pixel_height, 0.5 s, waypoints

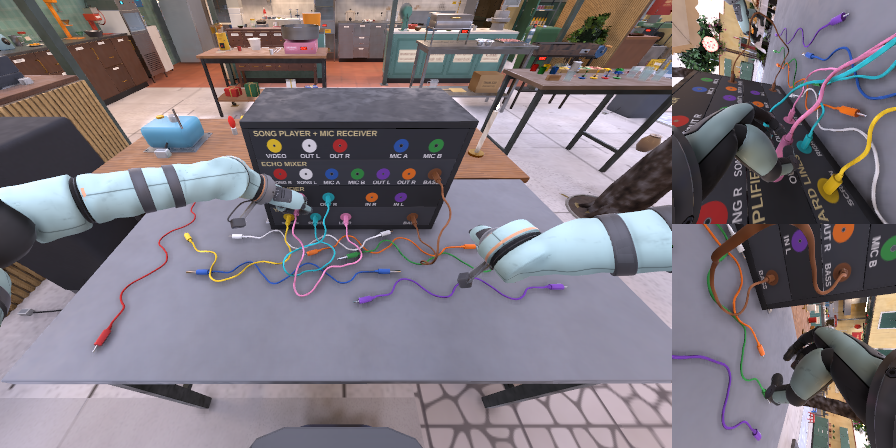R 332 403 302, 53 85 7, -4 -6 100, 14, tips 14 21 90, 14 58 91, 5 37 62. L -99 397 434, 5 88 47, -100 5 0, 3, tips 14 -27 90, 17 -48 92, 6 -38 52. Base. Head 0 35. Camera 520, 0 71 70, 100 0 0

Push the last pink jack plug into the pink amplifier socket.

R484253118500500500501t500500500i500501500m500500500 L297211121496500500497t501491496i501509495m500500500 B500500500 E499500
